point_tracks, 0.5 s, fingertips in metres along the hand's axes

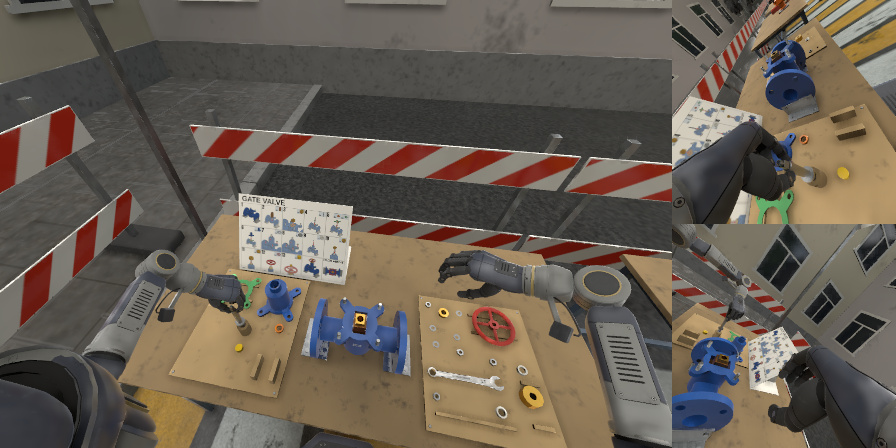R 271 142 592, -38 46 80, -75 -66 2, 40, tips 15 19 125, 21 74 126, 4 75 125, -12 75 122, -27 77 109. L -293 245 737, 0 71 70, -98 13 -12, 3, tips 15 -33 124, 17 -58 125, 6 -44 71, -10 -40 63, -21 -39 57. Base. Camera 1565, 0 -71 -70
0: (499.0, 267.6, 0.496)
1: (462.4, 293.1, 0.591)
2: (442.4, 275.8, 0.592)
3 thumb: (0.015, 0.019, 0.125)
4 index: (0.021, 0.074, 0.126)
5 middle: (0.004, 0.075, 0.125)
6 ring: (-0.012, 0.075, 0.122)
7 little: (-0.027, 0.077, 0.109)
10: (219.7, 285.7, 0.652)
11: (228.9, 308.8, 0.735)
12: (237.0, 307.5, 0.738)
13 thumb: (0.015, -0.033, 0.124)
14 index: (0.017, -0.058, 0.125)
15 middle: (0.006, -0.044, 0.071)
16 ring: (-0.010, -0.040, 0.063)
17 little: (-0.021, -0.039, 0.057)
base: (0.000, 0.000, 0.000)

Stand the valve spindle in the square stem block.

0: (499.0, 267.6, 0.496)
1: (462.3, 293.1, 0.591)
2: (442.4, 275.8, 0.592)
7 little: (-0.028, 0.077, 0.109)
10: (218.5, 283.7, 0.646)
11: (228.4, 307.2, 0.729)
12: (235.7, 306.1, 0.732)
13 thumb: (0.017, -0.051, 0.117)
14 index: (0.019, -0.040, 0.118)
15 middle: (0.006, -0.044, 0.066)
16 ring: (-0.010, -0.041, 0.058)
17 little: (-0.021, -0.040, 0.053)
